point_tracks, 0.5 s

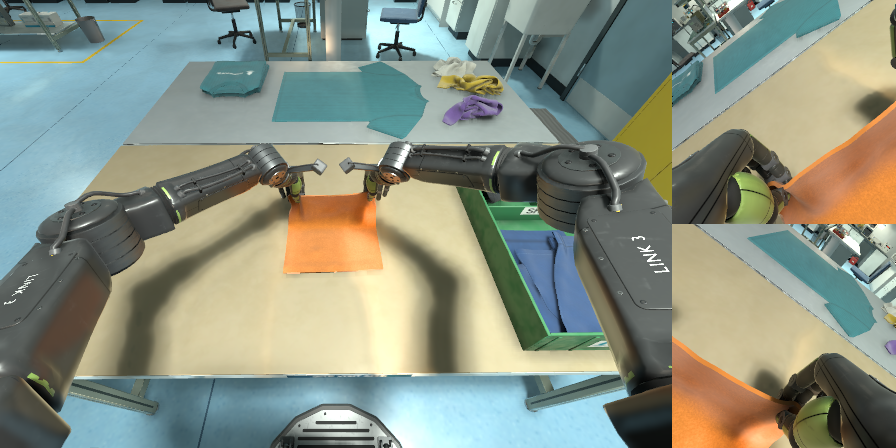R 91 -72 774, -8 66 74, -5 -75 66, 0, tips 12 48 121, 21 55 125, 2 57 126, -12 50 122, -27 51 110. L -100 -66 772, 9 67 74, -5 74 -67, 0, tips 10 -48 121, 20 -53 125, 4 -57 126, -12 -50 122, -28 -52 109. Base. Head 0 50. Camera 1439, 0 -64 -77
0: (376.2, 160.7, 0.685)
1: (368.6, 199.4, 0.768)
2: (367.6, 194.4, 0.781)
3: (0.012, 0.048, 0.121)
4: (0.021, 0.055, 0.125)
5: (0.002, 0.057, 0.126)
6: (-0.012, 0.050, 0.122)
7: (-0.027, 0.051, 0.110)
10: (289.3, 162.6, 0.683)
11: (298.1, 201.3, 0.765)
12: (299.1, 196.3, 0.779)
13: (0.010, -0.048, 0.121)
14: (0.020, -0.053, 0.125)
15: (0.004, -0.057, 0.126)
16: (-0.012, -0.050, 0.122)
17: (-0.028, -0.052, 0.109)
base: (0.000, 0.000, 0.000)
head: (0.001, 0.872)

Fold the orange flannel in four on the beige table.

0: (380.4, 176.4, 0.644)
1: (370.3, 208.7, 0.742)
2: (369.5, 202.4, 0.752)
3: (0.020, 0.074, 0.106)
4: (0.020, 0.035, 0.116)
5: (0.004, 0.045, 0.120)
10: (286.6, 178.2, 0.642)
11: (297.7, 210.3, 0.740)
12: (298.5, 203.9, 0.750)
13: (0.020, -0.075, 0.105)
14: (0.020, -0.036, 0.116)
15: (0.005, -0.045, 0.120)
16: (-0.012, -0.051, 0.122)
17: (-0.028, -0.053, 0.109)
